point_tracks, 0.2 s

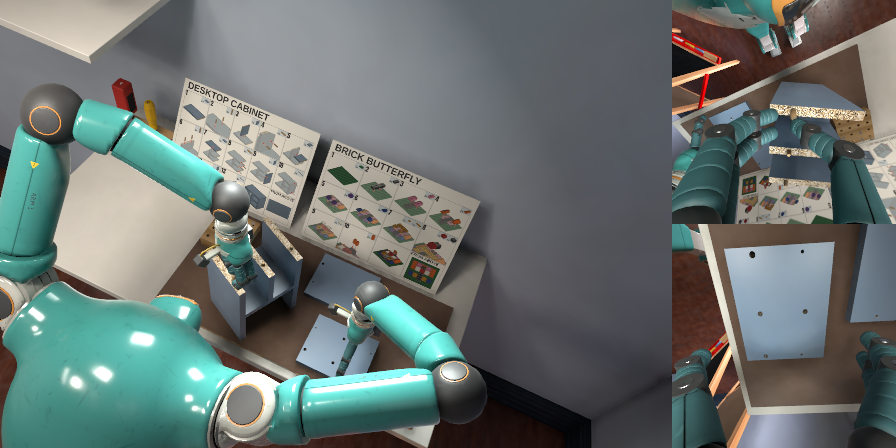R 42 287 1272, -13 58 81, 40 -71 58, 126, tips 0 -87 138, 12 86 139, -12 86 139. L -208 104 1109, -10 61 79, -63 -65 42, 13, tips 0 15 146, 12 -15 147, -12 -14 147. Base. Camera 1284, 13 -58 -80
0: (361.3, 321.5, 1.176)
1: (340.6, 369.6, 1.230)
2: (363.9, 318.1, 1.314)
3: (0.000, -0.087, 0.138)
4: (0.012, 0.086, 0.139)
5: (-0.012, 0.086, 0.139)
10: (231.7, 239.3, 1.014)
11: (230.7, 267.5, 1.116)
12: (239.4, 278.3, 1.102)
13: (0.000, 0.015, 0.146)
14: (0.012, -0.015, 0.147)
15: (-0.012, -0.014, 0.147)
base: (0.000, 0.000, 0.000)

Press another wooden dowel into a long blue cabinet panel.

0: (361.3, 321.6, 1.176)
1: (340.6, 369.7, 1.230)
2: (363.9, 318.2, 1.315)
10: (232.4, 240.4, 1.015)
11: (231.4, 268.7, 1.116)
12: (240.1, 279.5, 1.102)
13: (0.000, 0.016, 0.146)
15: (-0.012, -0.014, 0.146)
